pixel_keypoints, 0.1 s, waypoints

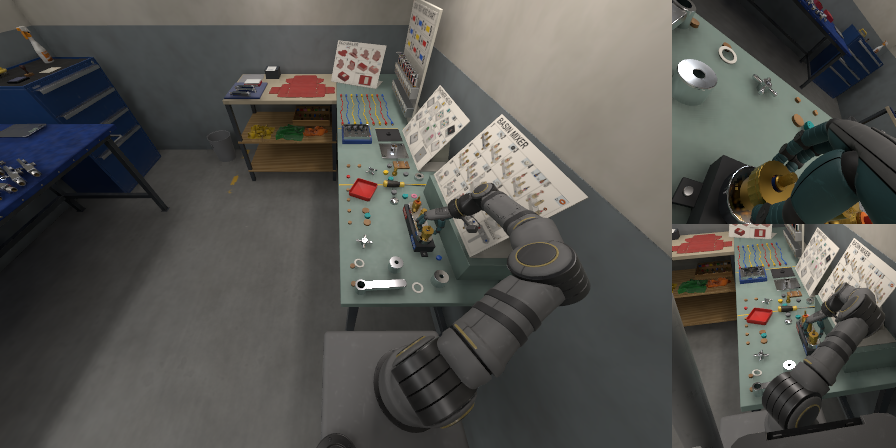R 328 21 801, 0 64 77, -92 -29 25, 36, tips 12 14 105, 20 63 106, 6 62 106. Base. Head 0 50. Camera 1517, 0 -64 -77

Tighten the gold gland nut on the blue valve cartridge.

R602472500595512497586503502t502522494i499491497m499490496 B500500500 E499501
